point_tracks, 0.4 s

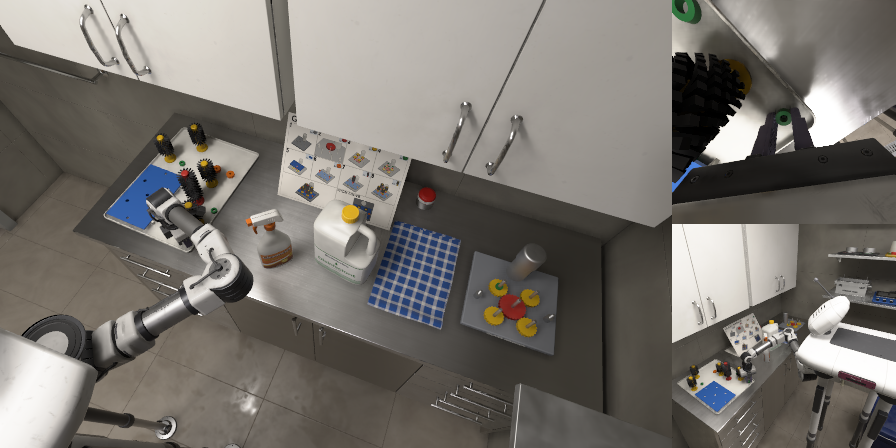R -492 55 1255, -3 52 86, 60 70 -40, 20. Base. Camera 1124, 3 -53 -85
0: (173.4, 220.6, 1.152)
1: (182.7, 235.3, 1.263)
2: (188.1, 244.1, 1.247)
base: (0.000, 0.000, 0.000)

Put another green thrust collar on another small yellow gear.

0: (175.3, 214.4, 1.123)
1: (185.4, 232.7, 1.229)
2: (190.4, 238.5, 1.217)
